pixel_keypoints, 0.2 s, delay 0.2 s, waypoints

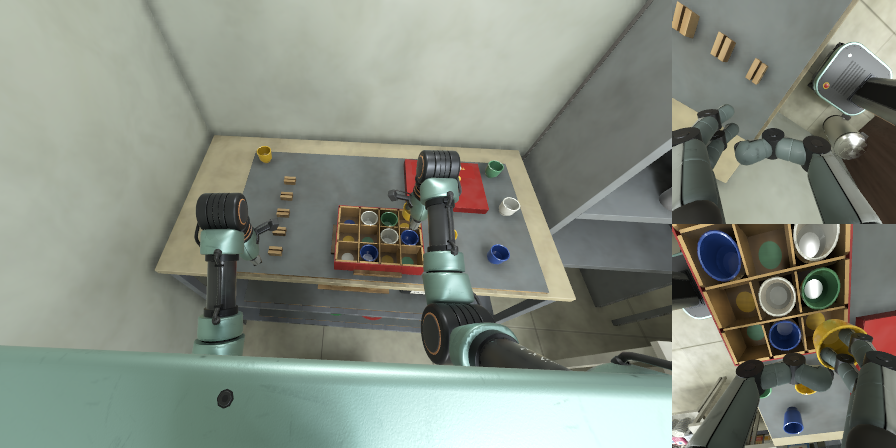R 209 6 762, 0 52 85, 21 -83 51, 16, tips 0 25 99, 12 68 147, -12 50 147. L -200 87 697, 0 46 89, 46 78 -41, 17, tips 0 -27 101, 12 -62 146, -12 -59 147. Base. Camera 1639, 0 -52 -85

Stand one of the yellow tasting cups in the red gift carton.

R584467510572514506573494512t500500500i500505498m500496500 L408520500425560497419538502t500500499i500500500m500500500 B500499500
